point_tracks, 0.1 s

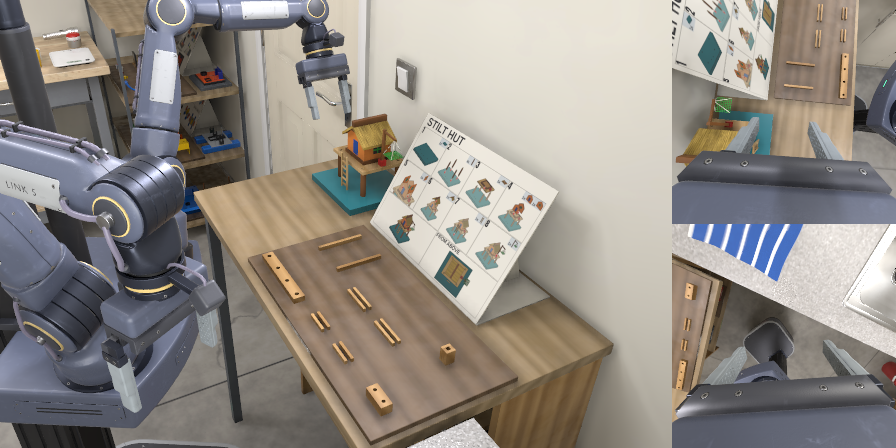R -190 164 717, 1 84 54, -55 45 -70, 110. L -11 -259 1427, 21 96 17, -88 26 -39, 70. Base. Camera 827, 0 -84 -54
0: (154.1, 282.3, 0.653)
1: (209.8, 332.4, 0.763)
2: (126.6, 401.3, 0.672)
10: (319.4, 57.7, 1.407)
11: (312.8, 113.9, 1.409)
12: (347.6, 106.7, 1.444)
base: (0.000, 0.000, 0.000)

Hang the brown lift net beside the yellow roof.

done
